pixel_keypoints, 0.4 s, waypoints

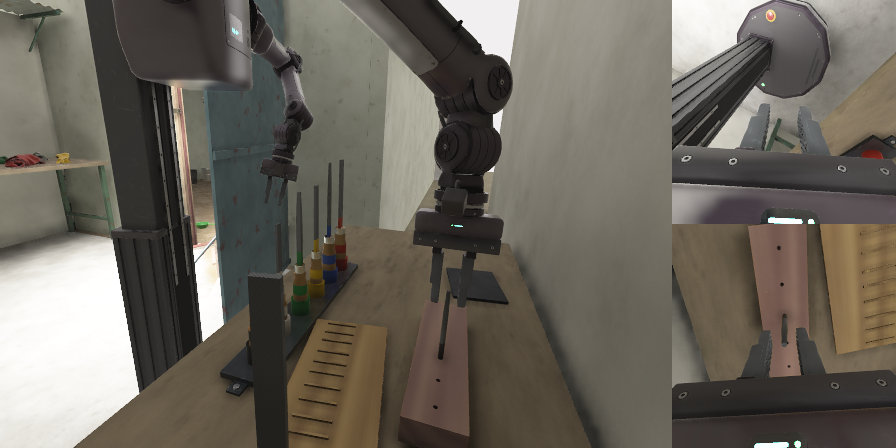R 163 103 484, -5 98 18, -94 -11 32, 26. L -194 -72 1035, -21 98 5, 97 21 11, 30. Base. Camera 379, 2 -96 -28

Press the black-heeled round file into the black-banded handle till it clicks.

R621488503617611512603607494 L445407500 B500500500
